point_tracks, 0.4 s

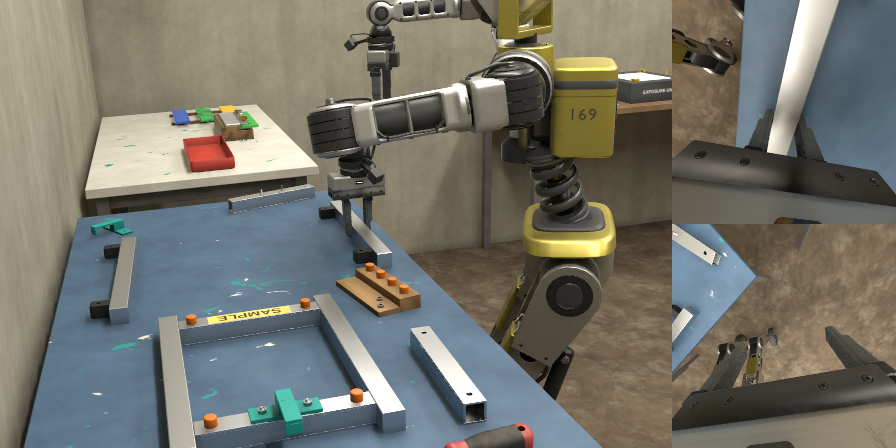R 117 -321 1975, 5 95 31, 26 -31 92, 110. L 46 10 1633, 5 95 31, -97 12 -22, 30. Base. Camera 533, -5 -95 -31
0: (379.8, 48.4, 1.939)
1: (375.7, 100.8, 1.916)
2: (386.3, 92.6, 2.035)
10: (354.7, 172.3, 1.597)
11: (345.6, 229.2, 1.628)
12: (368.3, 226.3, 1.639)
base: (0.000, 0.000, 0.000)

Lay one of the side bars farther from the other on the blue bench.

0: (379.8, 48.4, 1.938)
1: (375.8, 100.7, 1.916)
2: (386.3, 92.6, 2.035)
10: (354.7, 172.8, 1.597)
11: (341.0, 230.1, 1.626)
12: (372.8, 226.2, 1.641)
